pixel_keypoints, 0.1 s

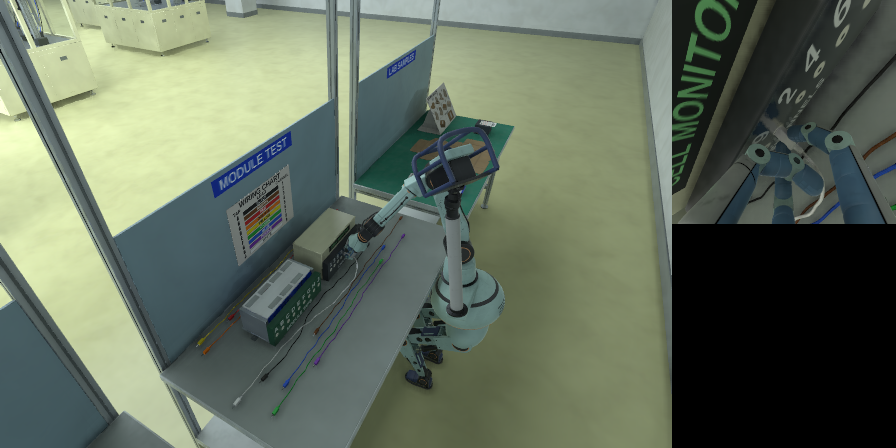R 54 142 1926, -45 53 72, 75 66 -1, 19, tips 0 28 100, 11 7 144, -11 5 144. Base. Camera 1350, -1 -79 -61

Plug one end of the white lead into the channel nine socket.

R523525500509541500512545500t500500500i484493491m517493490 B500500500
